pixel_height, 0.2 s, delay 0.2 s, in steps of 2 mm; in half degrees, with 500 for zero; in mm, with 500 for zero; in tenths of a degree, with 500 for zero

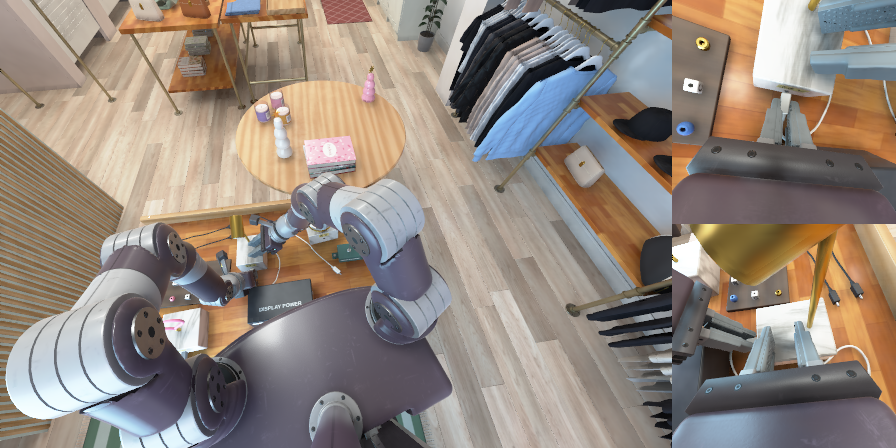R -279 782 371, -75 65 -13, -17 0 99, 30. L -285 828 295, 6 86 50, 97 -17 17, 12. Base. Camera 1667, 0 86 51, 100 0 0

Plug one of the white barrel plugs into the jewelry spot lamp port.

R254251435500500497500 L251270419502501500488 B500500500
